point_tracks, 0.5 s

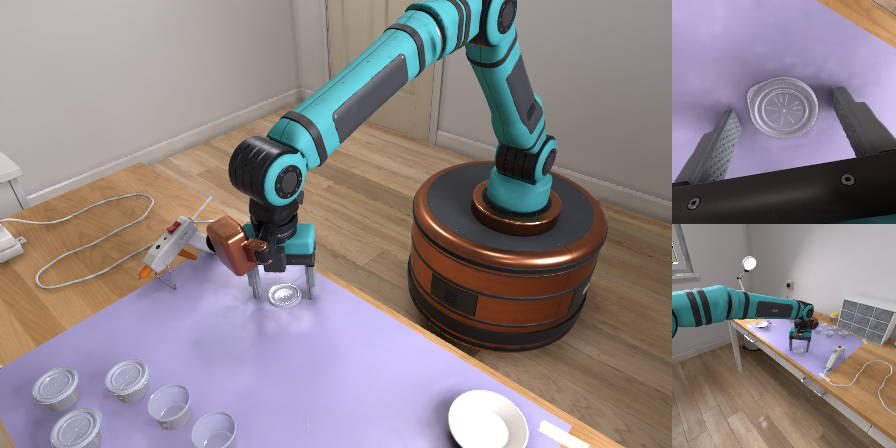R -85 109 804, 4 81 58, 100 0 -7, 78. Camera 567, -4 -81 -58
0: (275.1, 230.8, 0.734)
1: (253.9, 289.1, 0.807)
2: (312.8, 289.4, 0.800)

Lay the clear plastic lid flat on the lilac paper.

0: (274.8, 225.3, 0.728)
1: (262.7, 284.5, 0.800)
2: (303.9, 284.7, 0.795)
